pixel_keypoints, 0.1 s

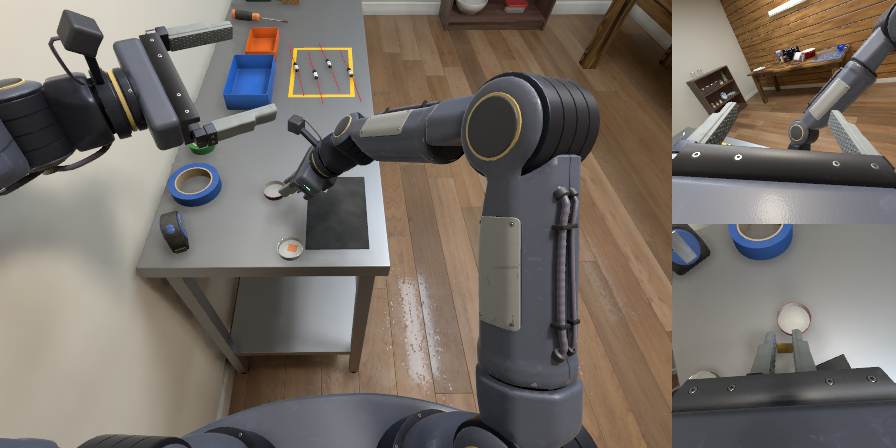R -102 -79 787, -63 28 72, 31 -76 57, 18. L -109 -178 436, 84 -38 37, 47 87 -17, 110. Camera 635, 0 -60 -80

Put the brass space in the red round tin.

R473405518438443521445428515 L301312500431340500384208500
